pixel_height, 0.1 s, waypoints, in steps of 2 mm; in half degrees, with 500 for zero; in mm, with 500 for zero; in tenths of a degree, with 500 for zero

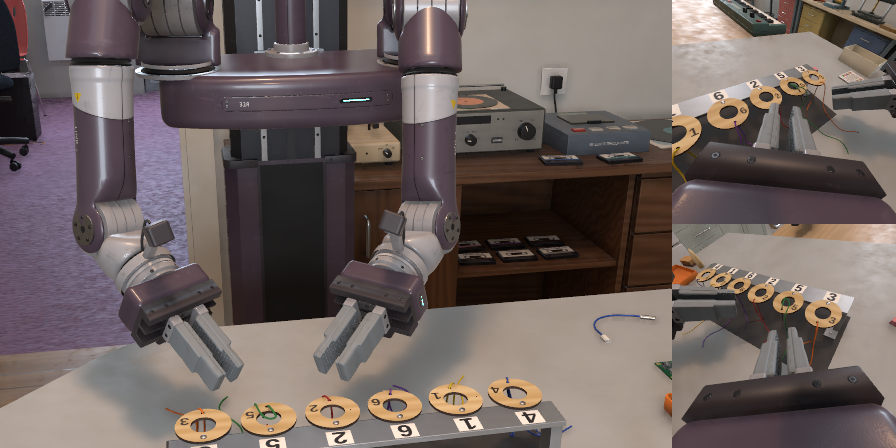R -121 434 727, 63 51 -58, -68 0 -74, 14. L -2 427 733, -50 38 -78, -84 0 54, 17. Base. Camera 1303, 0 35 94, 100 0 0

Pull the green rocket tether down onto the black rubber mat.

R220369434500501500500 L321370430484501510500 B500500500
